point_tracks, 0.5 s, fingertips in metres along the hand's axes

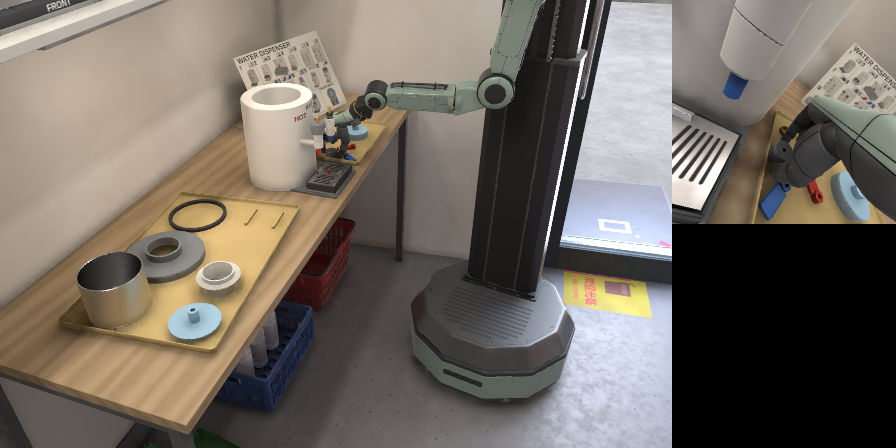R -13 -238 1913, -9 79 61, -86 -37 36, 22, tips 20 27 148, 20 85 150, 8 53 89, -13 49 80. Base. Camera 1683, -4 -83 -55
0: (334.0, 117.2, 1.840)
1: (336.4, 152.3, 1.905)
2: (325.4, 148.2, 1.920)
3 thumb: (0.020, 0.027, 0.148)
4 index: (0.020, 0.085, 0.150)
5 middle: (0.008, 0.053, 0.089)
6 ring: (-0.013, 0.049, 0.080)
base: (0.000, 0.000, 0.000)

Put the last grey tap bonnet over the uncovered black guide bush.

0: (334.0, 117.2, 1.840)
1: (334.0, 151.4, 1.908)
2: (327.8, 149.1, 1.917)
3 thumb: (0.020, 0.039, 0.147)
4 index: (0.021, 0.073, 0.148)
5 middle: (0.008, 0.053, 0.085)
6 ring: (-0.013, 0.049, 0.076)
